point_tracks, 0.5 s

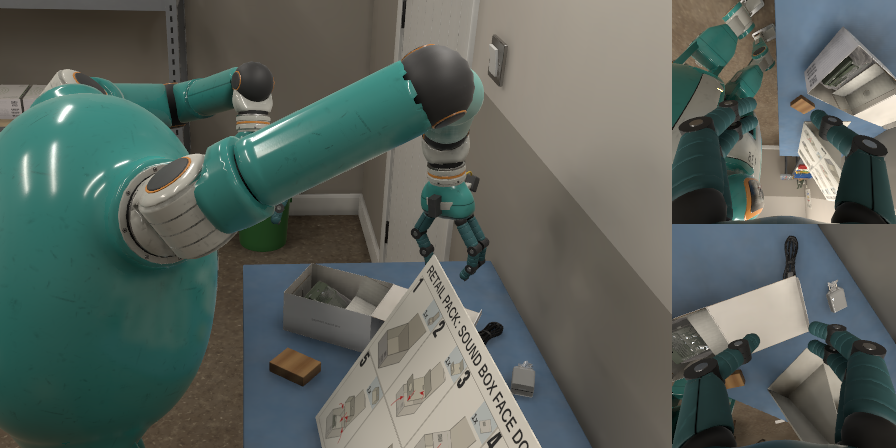R 185 64 1327, 8 90 42, 78 20 -59, 54, tips 0 -36 145, 12 35 146, -12 35 147. L -145 -14 1424, 0 100 2, 100 0 9, 59, tips 0 39 145, 12 -38 146, -12 -38 147. Base. Camera 834, 4 -89 -46
0: (446.2, 194.7, 1.277)
1: (428.9, 257.1, 1.349)
2: (468.0, 267.3, 1.305)
3: (0.000, -0.036, 0.145)
4: (0.012, 0.035, 0.146)
5: (-0.012, 0.035, 0.147)
10: (252.4, 146.6, 1.422)
11: (275.3, 215.0, 1.428)
12: (229.9, 215.1, 1.421)
13: (0.000, 0.039, 0.145)
14: (0.012, -0.038, 0.146)
15: (-0.012, -0.038, 0.147)
base: (0.000, 0.000, 0.000)

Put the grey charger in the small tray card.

0: (495.5, 238.8, 1.242)
1: (476.9, 304.3, 1.306)
2: (523.5, 307.5, 1.278)
10: (252.6, 146.8, 1.422)
11: (275.6, 215.2, 1.428)
12: (229.9, 215.3, 1.421)
